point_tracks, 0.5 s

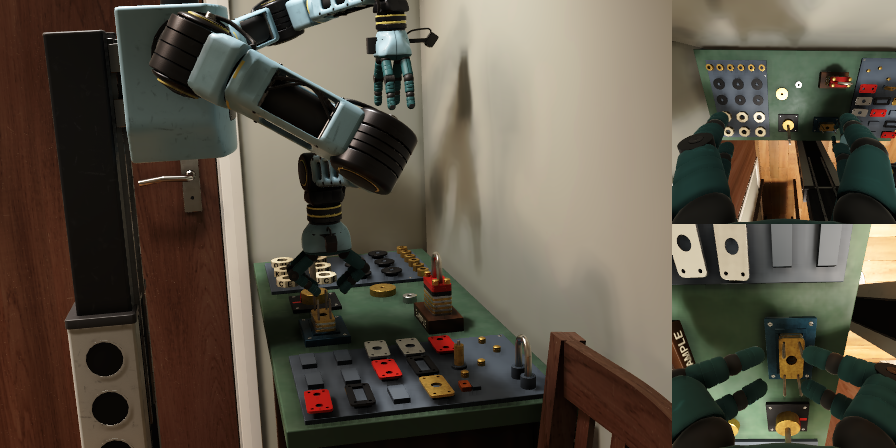R -12 125 1444, 6 97 22, -99 8 -12, 32, tips 19 -24 109, 19 24 109, -19 24 109, -19 -24 109. L 113 -241 1623, 5 98 21, 14 20 -97, 112, tips 19 66 131, 19 -66 131, -19 -66 131, -19 66 131. Base. Camera 1305, -5 -98 -21
0: (324.3, 227.9, 1.418)
1: (343.1, 293.6, 1.448)
2: (313.5, 296.4, 1.441)
3: (0.019, -0.024, 0.109)
4: (0.019, 0.024, 0.109)
5: (-0.019, 0.024, 0.109)
6: (-0.019, -0.024, 0.109)
10: (390.6, 36.7, 1.598)
11: (400.3, 101.5, 1.559)
12: (386.0, 97.8, 1.686)
13: (0.019, 0.066, 0.131)
14: (0.019, -0.066, 0.131)
15: (-0.019, -0.066, 0.131)
16: (-0.019, 0.066, 0.131)
base: (0.000, 0.000, 0.000)

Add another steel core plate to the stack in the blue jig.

0: (364.6, 259.0, 1.333)
1: (383.6, 328.7, 1.360)
2: (352.1, 331.3, 1.356)
10: (390.8, 36.6, 1.596)
11: (400.6, 101.5, 1.557)
12: (386.2, 97.6, 1.685)
